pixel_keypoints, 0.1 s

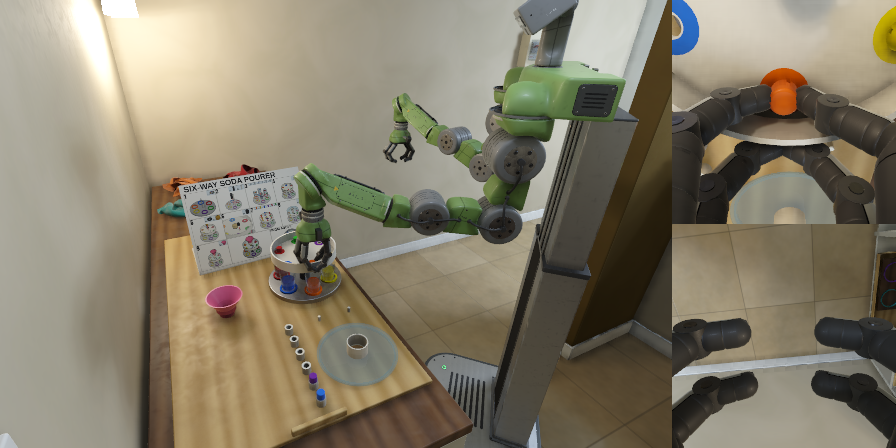R 284 -283 1676, 1 89 46, -95 16 -29, 34, tips 19 -25 130, 18 25 130, -18 24 130, -18 -25 130. L -62 116 1052, 0 89 46, 91 -19 36, 10, tips 19 12 144, 18 -13 144, -18 -5 146, -18 4 146. Base. Camera 719, -1 -89 -46

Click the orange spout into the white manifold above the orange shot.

R562367500566405501554407499t500499500i500501500m500500500r500500500 L475506505481560501475563505t500466478i499550460m500549453r500451451 B500500500
